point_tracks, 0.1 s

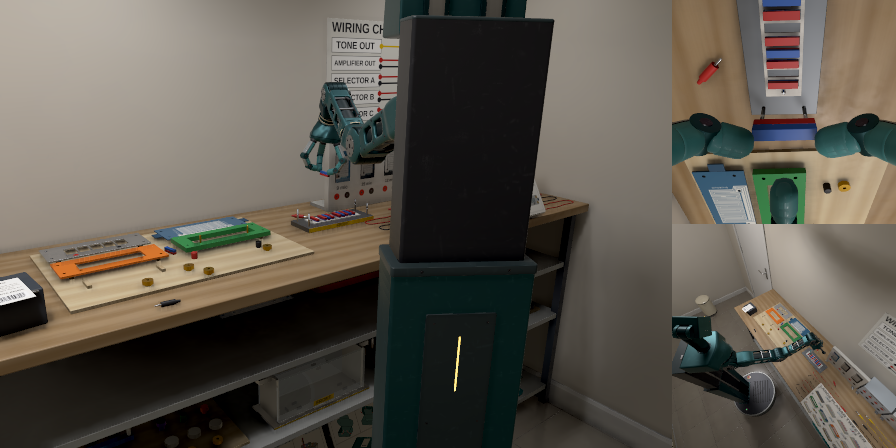R -49 -152 1647, -16 97 18, 12 20 -97, 38, tips 0 -30 136, 27 15 137, -18 10 132. Base. Camera 503, 2 -96 -29
0: (325.0, 131.9, 1.625)
1: (317.8, 171.1, 1.675)
2: (319.5, 173.3, 1.619)
3: (0.000, -0.030, 0.136)
4: (0.027, 0.015, 0.137)
5: (-0.018, 0.010, 0.132)
base: (0.000, 0.000, 0.000)

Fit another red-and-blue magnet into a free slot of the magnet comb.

0: (323.9, 131.4, 1.622)
1: (317.1, 170.8, 1.665)
2: (318.3, 172.6, 1.623)
3: (0.000, -0.024, 0.134)
4: (0.018, 0.009, 0.132)
